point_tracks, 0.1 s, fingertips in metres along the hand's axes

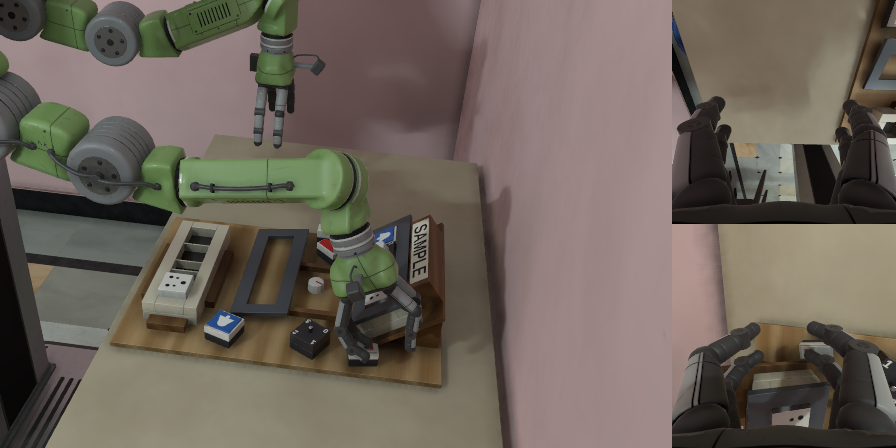R 73 168 1065, 31 90 31, -94 25 22, 51, tips 19 -34 147, 18 34 146, -18 33 146, -18 -34 147. L -118 -197 1439, -7 82 56, -11 56 -82, 126, tips 18 74 147, 18 -74 147, -18 -74 147, -18 74 147. Base. Camera 805, 6 -82 -56
0: (361.2, 266.7, 1.028)
1: (409.9, 335.0, 1.057)
2: (362.3, 345.6, 1.073)
3 thumb: (0.019, -0.034, 0.147)
4 index: (0.018, 0.034, 0.146)
5 middle: (-0.018, 0.033, 0.146)
6 ring: (-0.018, -0.034, 0.147)
10: (275.4, 63.1, 1.371)
11: (266.9, 138.9, 1.379)
12: (280.6, 105.5, 1.499)
13 thumb: (0.018, 0.074, 0.147)
14 index: (0.018, -0.074, 0.147)
15 middle: (-0.018, -0.074, 0.147)
16 ring: (-0.018, 0.074, 0.147)
base: (0.000, 0.000, 0.000)

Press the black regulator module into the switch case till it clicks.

0: (349.8, 265.9, 1.031)
1: (398.3, 334.2, 1.061)
2: (351.0, 344.6, 1.076)
3 thumb: (0.019, -0.033, 0.147)
5 middle: (-0.018, 0.039, 0.147)
10: (275.4, 63.1, 1.371)
11: (267.0, 138.9, 1.379)
12: (280.6, 105.4, 1.499)
